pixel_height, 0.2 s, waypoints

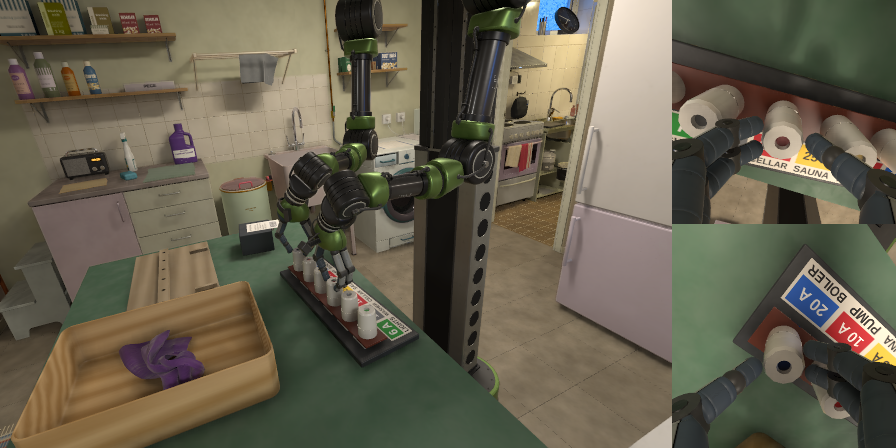R -138 431 889, 1 100 0, 96 -1 -27, 35, tips 0 -27 145, 12 25 146, -12 25 146. L -38 432 712, 1 100 0, -64 1 77, 35, tips 0 27 145, 12 -26 146, -12 -25 147. Base. Camera 529, -3 38 93, 100 7 0

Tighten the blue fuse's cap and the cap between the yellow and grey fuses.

R297247098499406501503t500500500i500502500m500501500 L332279097499406500503t500501500i500498500m500498500 B500500500
